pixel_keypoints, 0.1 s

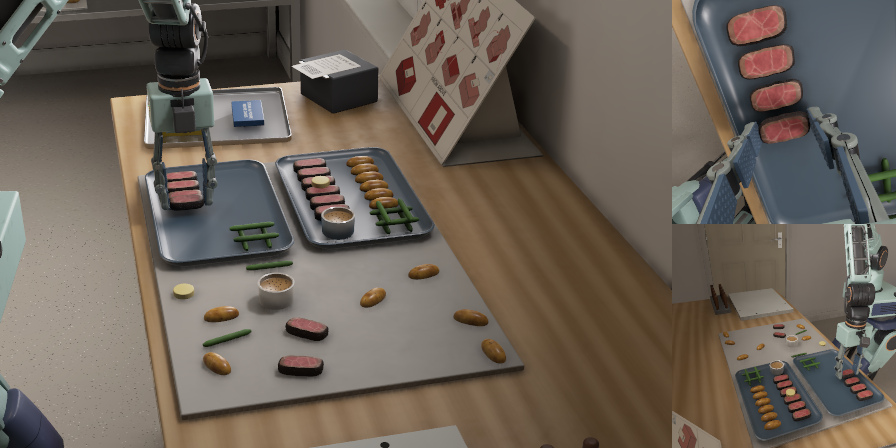R -240 -50 1790, -1 87 50, 97 -11 21, 55. Base. Camera 894, 0 -87 -50

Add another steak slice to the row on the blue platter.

R346357502329463503373455502 B500500500
